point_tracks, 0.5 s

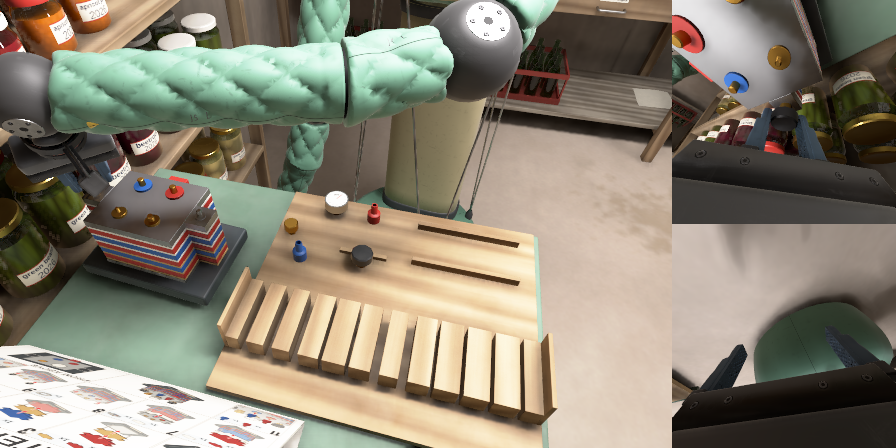R -100 126 1564, 46 43 78, -10 -84 53, 110. L -370 -68 669, -19 33 92, -87 37 -32, 34. Base. Camera 1441, -1 -67 -74
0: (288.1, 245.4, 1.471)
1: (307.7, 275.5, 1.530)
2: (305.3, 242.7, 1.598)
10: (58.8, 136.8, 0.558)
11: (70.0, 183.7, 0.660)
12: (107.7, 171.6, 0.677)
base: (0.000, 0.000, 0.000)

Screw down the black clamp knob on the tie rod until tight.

0: (288.2, 245.3, 1.471)
1: (307.8, 275.5, 1.530)
2: (305.3, 242.7, 1.598)
10: (71.6, 133.2, 0.563)
11: (66.3, 189.9, 0.652)
12: (110.6, 167.6, 0.684)
base: (0.000, 0.000, 0.001)
